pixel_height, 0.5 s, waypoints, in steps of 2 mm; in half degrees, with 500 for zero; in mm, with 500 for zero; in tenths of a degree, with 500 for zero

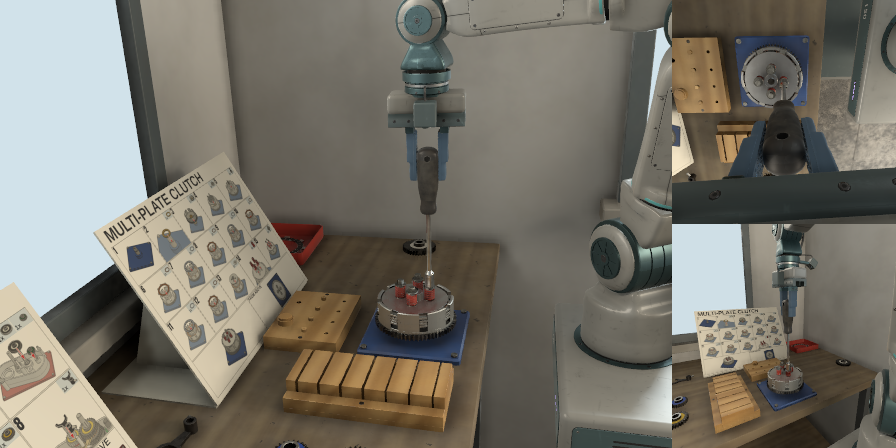R 123 297 991, 1 100 -1, 98 -1 -20, 31. Base. Camera 1402, -2 35 94, 100 6 0

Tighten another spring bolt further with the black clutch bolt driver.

R427168555500524500490 B500500500
